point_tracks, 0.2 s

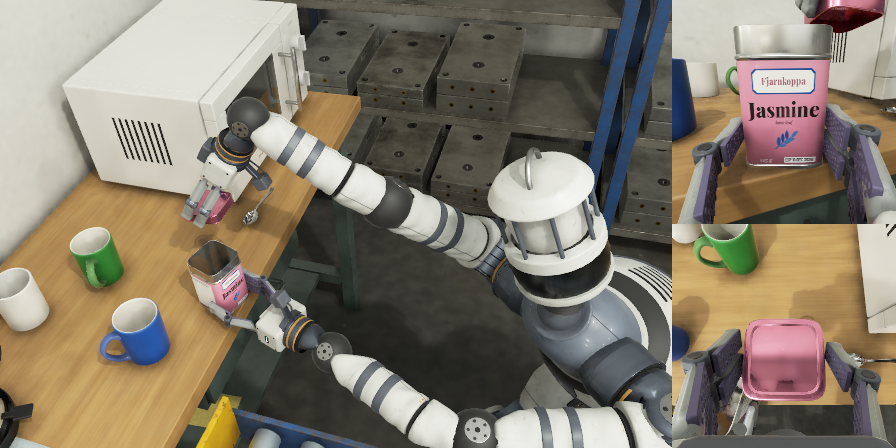R -241 -42 1206, -43 55 71, 34 -63 70, 81. L -193 131 1205, -81 -38 44, 59 -58 57, 73. Camera 920, -8 -74 -67
0: (225.7, 160.2, 1.120)
1: (192.2, 217.2, 1.171)
2: (217.9, 184.2, 1.241)
10: (280.9, 322.3, 1.151)
11: (247.8, 277.4, 1.231)
12: (213.8, 309.5, 1.178)

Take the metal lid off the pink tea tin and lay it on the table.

0: (232.1, 167.7, 1.163)
1: (201.0, 221.1, 1.214)
2: (218.5, 192.5, 1.275)
10: (280.9, 322.3, 1.151)
11: (245.1, 279.9, 1.227)
12: (216.7, 306.9, 1.183)
